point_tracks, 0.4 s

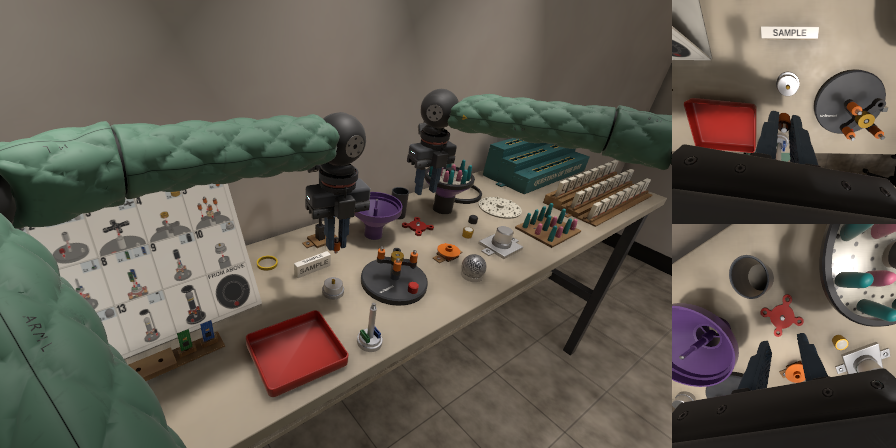R 235 -93 1029, -3 84 54, 93 -17 33, 33. L 0 35 773, -3 86 52, 93 -16 33, 14. Camera 587, 4 -84 -54
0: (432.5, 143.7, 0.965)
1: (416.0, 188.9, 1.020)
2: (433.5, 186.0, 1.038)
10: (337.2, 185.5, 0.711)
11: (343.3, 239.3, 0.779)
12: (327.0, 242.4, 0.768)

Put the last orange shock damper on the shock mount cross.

0: (432.8, 143.7, 0.965)
1: (416.3, 188.8, 1.020)
2: (433.8, 186.0, 1.038)
10: (392.1, 174.3, 0.771)
11: (390.4, 225.6, 0.837)
12: (381.6, 226.9, 0.831)
